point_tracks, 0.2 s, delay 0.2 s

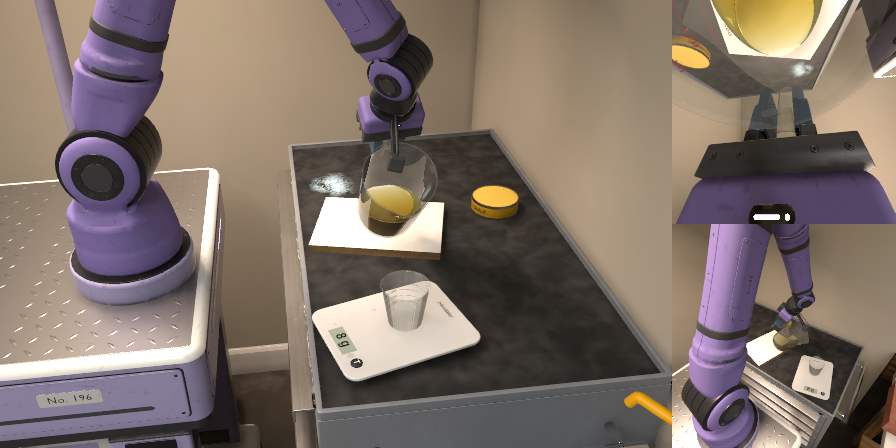R 80 -132 1158, -6 48 87, -98 15 -15, 22. Camera 714, -4 -85 -52
0: (392.9, 97.2, 1.053)
1: (395.6, 141.8, 1.161)
2: (371.1, 145.1, 1.154)

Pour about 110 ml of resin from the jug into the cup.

0: (392.3, 121.3, 0.993)
1: (387.9, 162.4, 1.103)
2: (375.6, 164.0, 1.101)
